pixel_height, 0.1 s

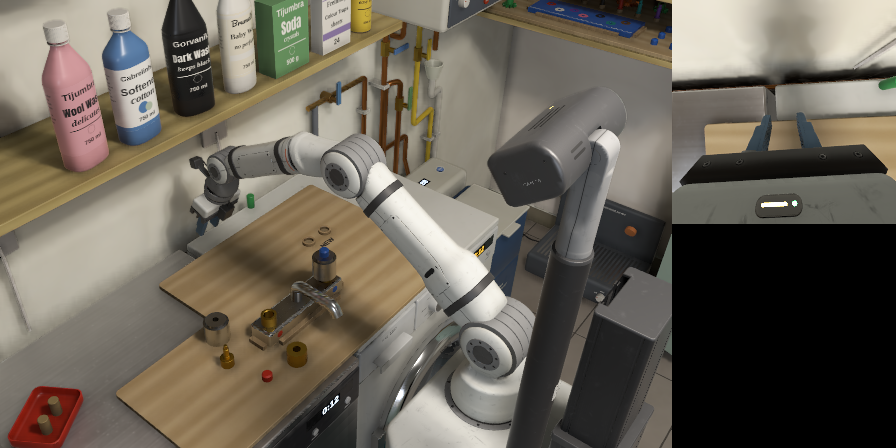R -310 1064 1393, -32 92 23, 61 1 79, 36. Base. Camera 1147, 0 61 80, 100 0 0

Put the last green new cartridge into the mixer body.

R220212080501508501500 B500500500
